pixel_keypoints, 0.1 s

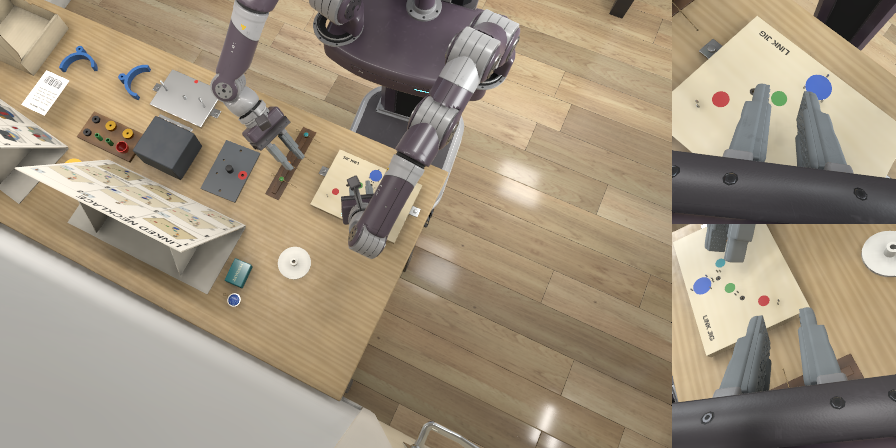R -101 -150 1293, 59 68 43, -68 71 -18, 27. L 59 -85 1324, -2 -53 85, 100 -9 -3, 25. Base. Camera 2109, -5 -30 -95

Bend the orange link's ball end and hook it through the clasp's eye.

R423344500463392500449413500 L527484500 B482450520
